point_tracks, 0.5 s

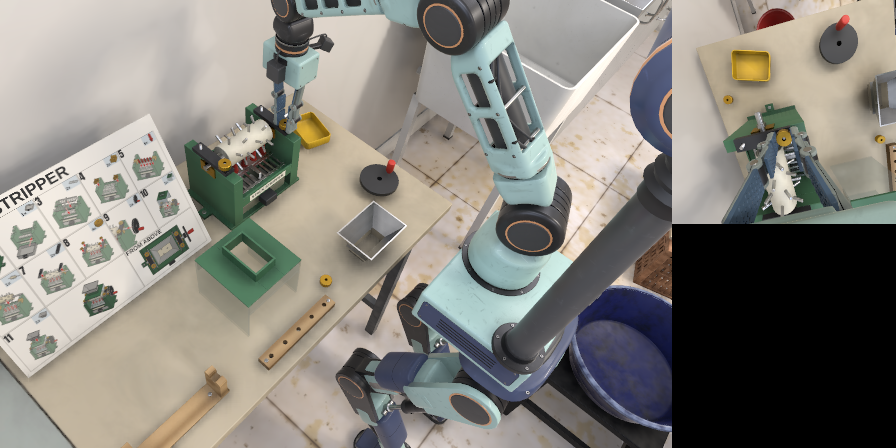R -108 -225 1160, -14 59 79, 76 58 -30, 23. Base. Camera 1749, 13 -59 -80
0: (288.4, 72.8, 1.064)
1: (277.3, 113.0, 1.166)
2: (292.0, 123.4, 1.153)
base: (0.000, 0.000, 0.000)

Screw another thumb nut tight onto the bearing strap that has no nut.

0: (288.3, 73.1, 1.064)
1: (279.7, 113.6, 1.166)
2: (289.2, 123.0, 1.153)
